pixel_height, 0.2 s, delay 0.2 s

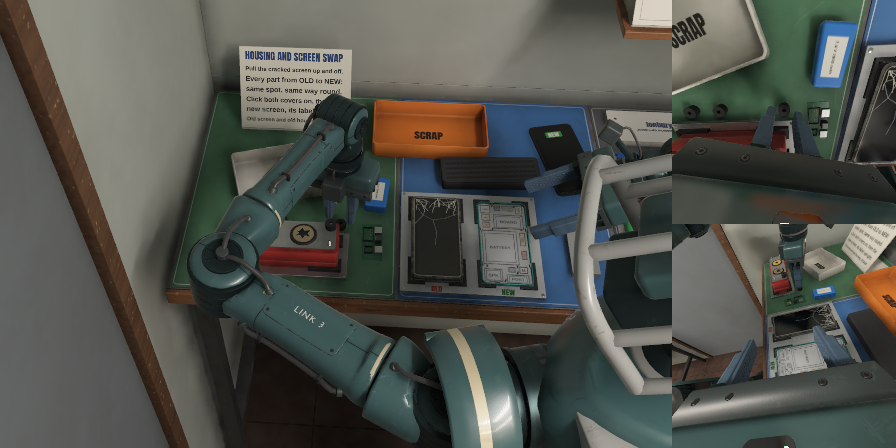R 290 863 734, -86 51 5, 6 0 100, 78. L 5 973 818, 0 100 1, 94 1 -33, 25. Base. Camera 1010, 0 77 63, 100 0 0

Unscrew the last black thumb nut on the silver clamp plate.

R536207148500500500500 L337197086500565500500
